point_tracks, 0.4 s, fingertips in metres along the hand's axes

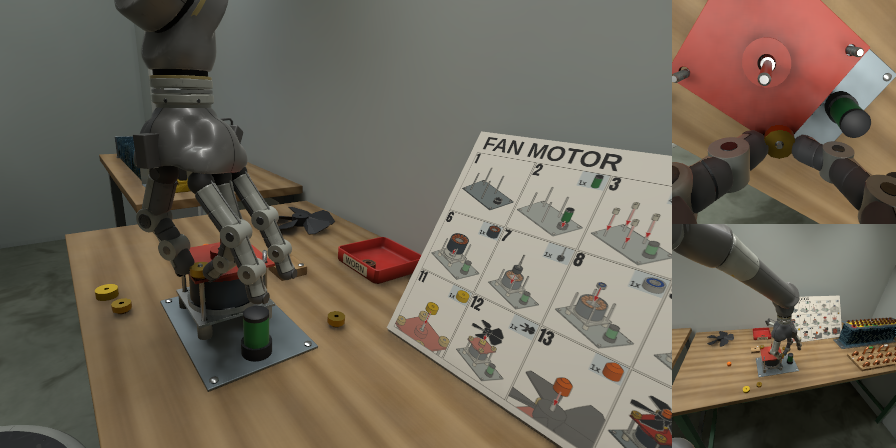R -160 44 453, -2 95 31, 94 12 -31, 17, tips 0 -24 175, 30 97 176, 0 16 176, -30 94 176. Camera 1111, 5 -94 -33
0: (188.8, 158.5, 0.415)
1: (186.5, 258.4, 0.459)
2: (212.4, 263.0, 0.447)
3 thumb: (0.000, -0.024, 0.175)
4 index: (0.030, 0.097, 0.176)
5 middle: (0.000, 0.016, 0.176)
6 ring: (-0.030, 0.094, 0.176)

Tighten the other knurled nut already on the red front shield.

0: (188.6, 158.5, 0.415)
1: (184.1, 257.9, 0.460)
2: (215.2, 263.6, 0.446)
3 thumb: (0.000, -0.028, 0.175)
4 index: (0.030, 0.098, 0.176)
5 middle: (0.000, 0.019, 0.177)
